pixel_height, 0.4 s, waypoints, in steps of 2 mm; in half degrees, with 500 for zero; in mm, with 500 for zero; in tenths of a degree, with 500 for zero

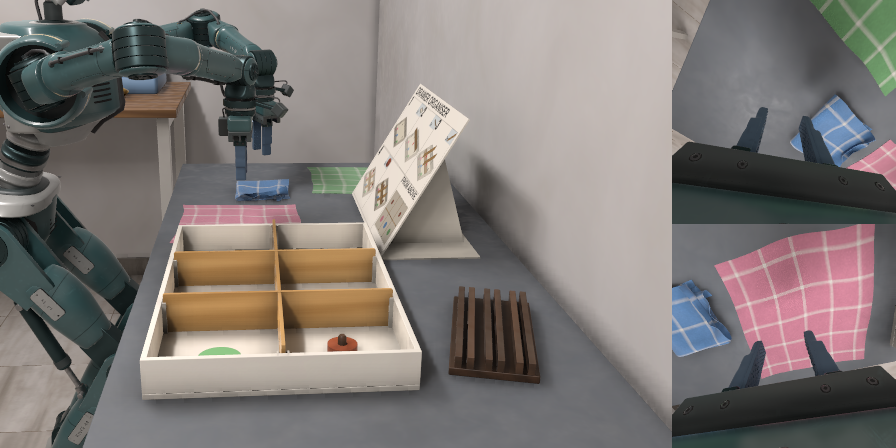R -191 419 1577, 0 100 -1, 8 -1 -100, 52. L -176 437 1876, -1 100 6, 53 6 -85, 43. Base. Camera 1321, 1 32 95, 100 -2 0

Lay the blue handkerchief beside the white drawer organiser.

R251163445502501500500 L259139443495450497500 B500500500
